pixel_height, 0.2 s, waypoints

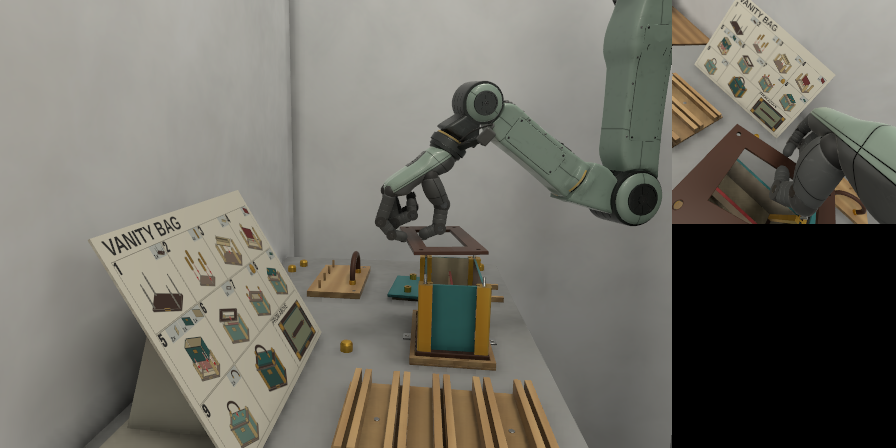R 132 195 880, 6 100 -3, -100 6 2, 10, tips 22 36 129, 24 74 131, 8 54 76, -13 52 67. Base. Camera 373, 0 18 98, 100 1 0

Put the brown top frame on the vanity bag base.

R419245171501510499490t500503498i500496498m500499500r500500500 B500500500
